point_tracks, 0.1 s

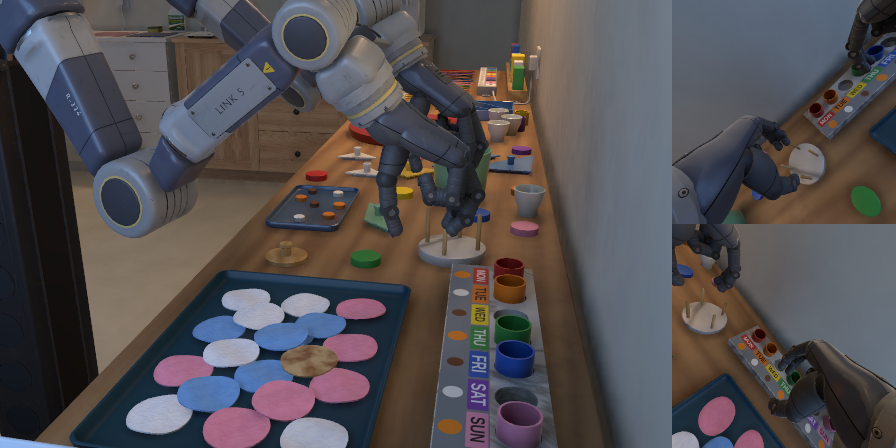R 93 -2 744, 1 94 35, 99 -5 12, 44, tips 15 17 125, 24 76 125, 7 76 125, -10 40 66, -21 39 60. L 138 -78 939, -2 93 36, -92 -15 35, 44, tips 15 -17 124, 24 -76 125, 6 -77 125, -10 -40 66, -22 -39 60. Base. Camera 384, -1 -94 -35
0: (427.0, 109.0, 0.702)
1: (393.0, 222.8, 0.740)
2: (452.1, 219.5, 0.748)
3: (0.015, 0.017, 0.125)
4: (0.024, 0.076, 0.125)
5: (0.007, 0.076, 0.125)
6: (-0.010, 0.040, 0.066)
7: (-0.021, 0.039, 0.060)
10: (444.4, 74.6, 0.896)
11: (414.8, 162.0, 0.950)
12: (461.6, 167.8, 0.928)
13: (0.015, -0.017, 0.124)
14: (0.024, -0.076, 0.125)
15: (0.006, -0.077, 0.125)
16: (-0.010, -0.040, 0.066)
17: (-0.022, -0.039, 0.060)
base: (0.000, 0.000, 0.000)

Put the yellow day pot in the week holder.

0: (427.1, 108.8, 0.702)
1: (393.1, 222.6, 0.740)
2: (452.2, 219.3, 0.748)
10: (444.5, 74.5, 0.897)
11: (414.9, 161.9, 0.951)
12: (461.7, 167.7, 0.928)
13: (0.015, -0.018, 0.124)
15: (0.007, -0.077, 0.125)
17: (-0.021, -0.039, 0.060)
base: (-0.001, 0.057, 0.001)
